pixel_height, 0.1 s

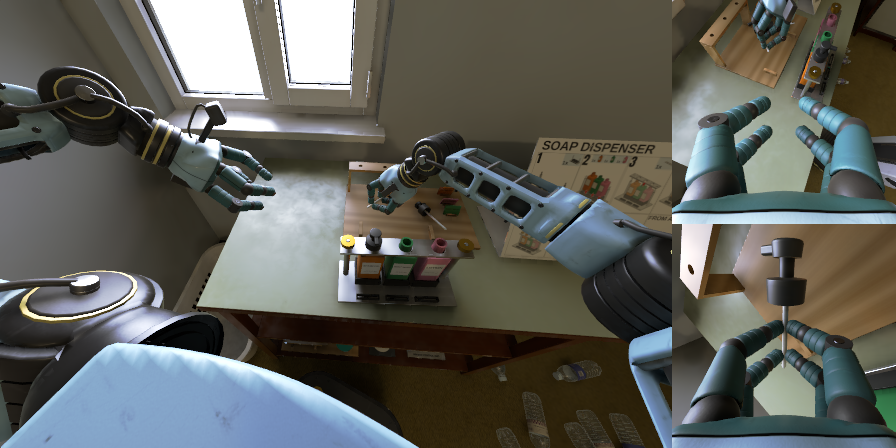R 114 427 437, -31 88 37, 58 48 -66, 0, tips 19 -7 131, 19 9 131, -19 8 130, -19 -8 130. L -134 275 308, 69 70 17, 29 -6 -95, 28, tips 19 23 130, 19 -21 130, -19 -21 130, -19 22 130. Base. Camera 533, 0 77 64, 100 0 0

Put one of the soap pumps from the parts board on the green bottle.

R384198139509464488500t500513494i500480490m500482490r500518490 L279179276478476519506t500502501i500496501m500496501r500504501 B500500500
